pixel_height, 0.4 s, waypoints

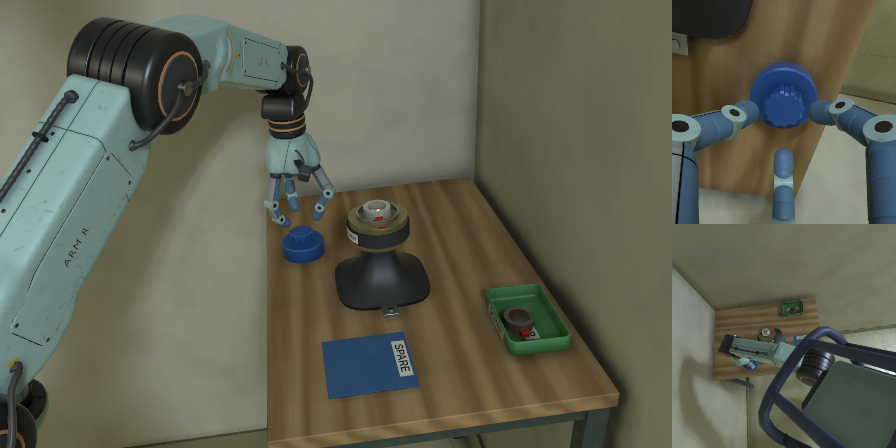R -107 501 923, 0 100 2, -98 -1 21, 46, tips 0 -31 146, 27 15 146, -27 15 147. Base. Camera 584, -4 50 87, 100 8 0

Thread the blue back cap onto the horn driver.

R300231043500500500499t500500500i500500500m500500500 B500500500
